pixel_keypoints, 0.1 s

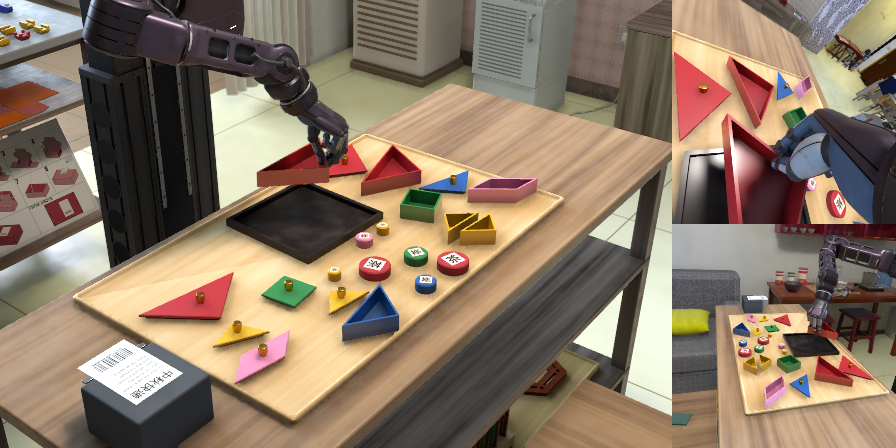R -18 -112 1639, -7 87 50, 99 -1 15, 0, tips 12 34 104, 20 43 105, 5 43 105, -8 35 47, -18 35 42. Base. Camera 838, -1 -86 -51

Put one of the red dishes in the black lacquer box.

R473323502462418502474418502t506537475i494479488m498481487r500500500l500500500 B500500500
